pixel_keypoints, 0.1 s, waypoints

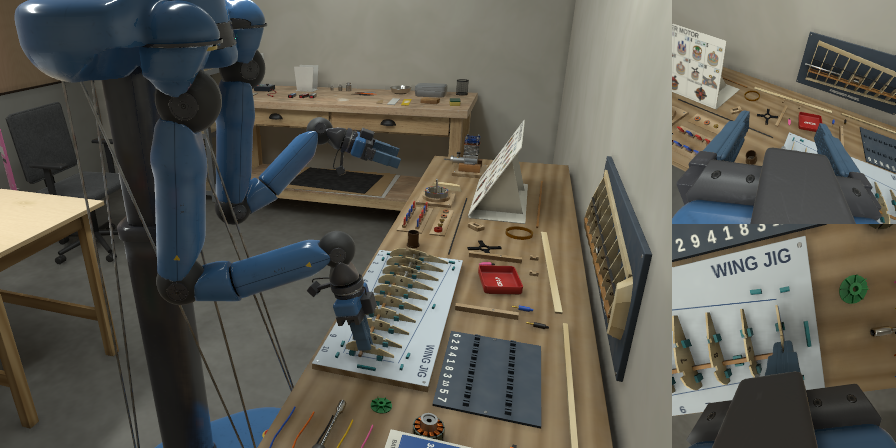R 61 255 1173, 27 91 31, -32 38 -86, 2. L 166 -189 1546, 95 32 7, -6 40 -92, 94. Base. Camera 752, -2 -92 -40

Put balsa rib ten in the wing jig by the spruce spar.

R513611504529680502527686507 L517378500558408500556391500 B500500500
